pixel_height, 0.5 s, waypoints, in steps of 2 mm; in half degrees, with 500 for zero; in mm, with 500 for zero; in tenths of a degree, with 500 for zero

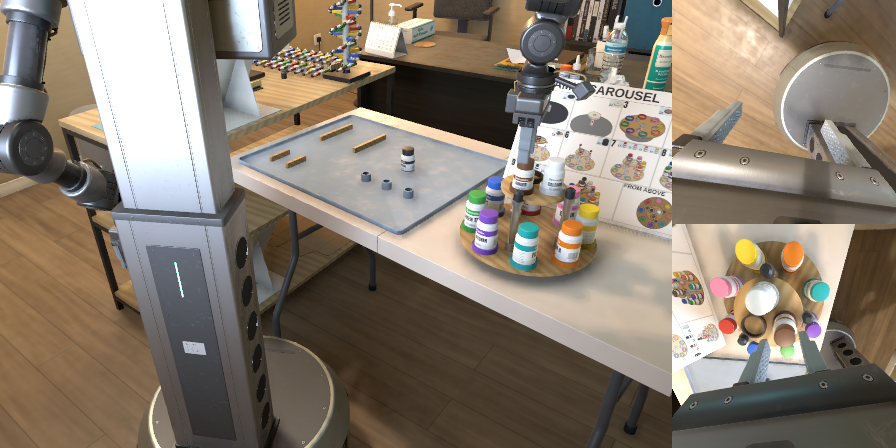R 345 429 964, 1 100 0, -45 1 -89, 41. L -507 789 1140, 4 100 8, 95 -1 -30, 110. Base. Camera 1373, -2 51 86, 100 3 0

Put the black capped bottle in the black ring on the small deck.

R476129467500485500504 L145265292 B500500500
